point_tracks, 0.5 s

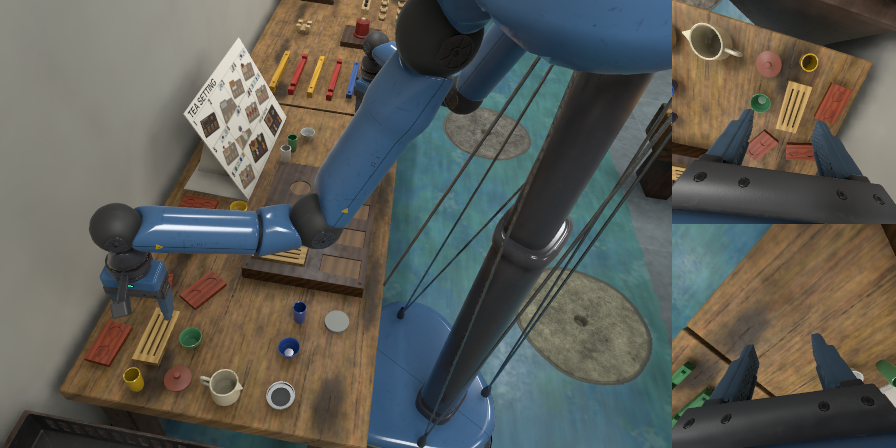R 96 -347 1520, -7 68 73, -64 53 -56, 64. L -352 157 903, -8 68 73, -99 -11 -1, 70. Base. Camera 985, 8 -68 -73
0: (370.6, 77.5, 1.433)
1: (373.6, 106.7, 1.544)
2: (357.4, 117.5, 1.497)
10: (131.1, 268.1, 0.816)
11: (121.7, 305.1, 0.903)
12: (170.0, 310.1, 0.904)
base: (0.000, 0.000, 0.000)

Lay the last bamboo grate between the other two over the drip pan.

0: (370.8, 77.4, 1.433)
1: (373.9, 106.7, 1.544)
2: (357.7, 117.4, 1.497)
10: (131.7, 267.8, 0.815)
11: (122.1, 304.8, 0.903)
12: (170.5, 309.9, 0.903)
base: (0.008, 0.010, -0.078)
